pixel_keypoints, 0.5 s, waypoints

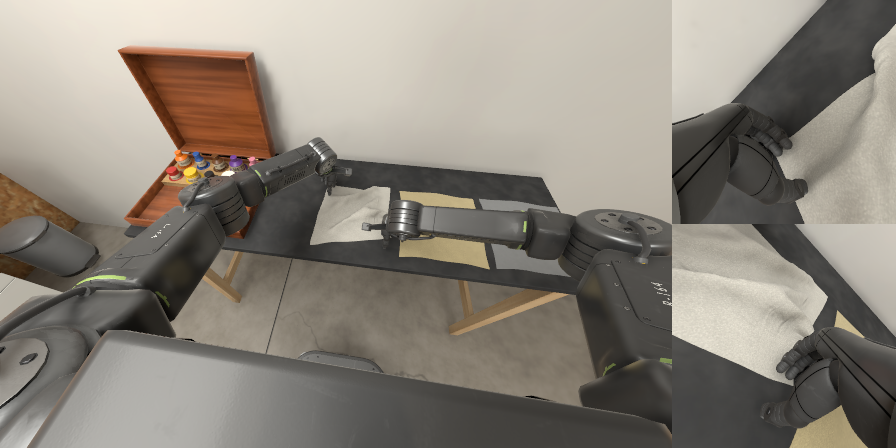R 144 43 664, -3 70 71, 16 -70 69, 35, tips 12 15 105, 18 63 105, 3 64 105, -11 64 102, -23 65 92. L -17 -125 781, -3 70 72, -17 70 -69, 35, tips 13 -15 105, 18 -62 105, 3 -63 105, -11 -63 102, -24 -66 91. Base. Head 8 55. Camera 1427, 0 -57 -82

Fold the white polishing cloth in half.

R557482489548536494547518485t500500500i500499500m500499500l500500500 L491399505490454499494438508t500500500i499496501m500500500r500499500l500500500 B500500500
